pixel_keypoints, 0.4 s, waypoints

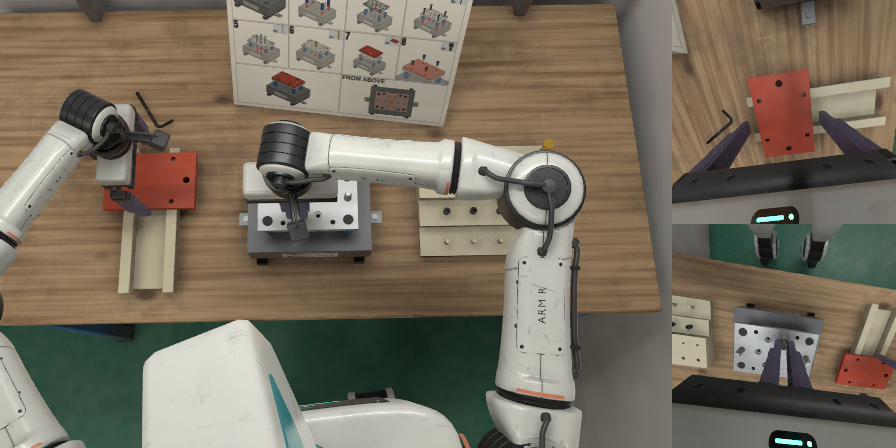R -64 -23 971, -1 25 97, -100 2 -1, 11. L -351 -89 1093, 0 24 97, 2 97 -24, 128. Base. Camera 1104, 1 -25 -97

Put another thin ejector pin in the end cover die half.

R457451525469482522453483522 L287390500307484499312370501 B499500500
